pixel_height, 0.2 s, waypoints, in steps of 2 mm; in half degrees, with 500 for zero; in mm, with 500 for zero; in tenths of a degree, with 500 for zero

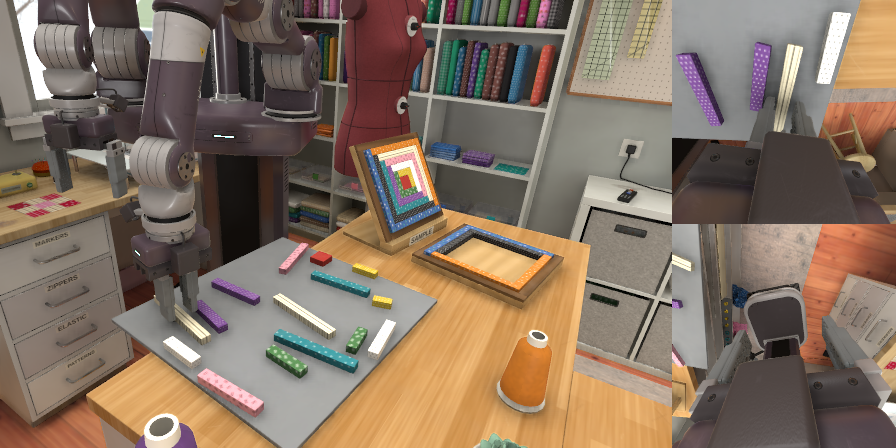R -412 269 703, 0 100 0, -99 0 15, 94. L -217 391 537, -1 100 0, -69 -1 -72, 25. Base. Camera 1130, 2 41 91, 100 -5 0

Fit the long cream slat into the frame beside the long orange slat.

R091186430 L178310366500500500500 B500500500
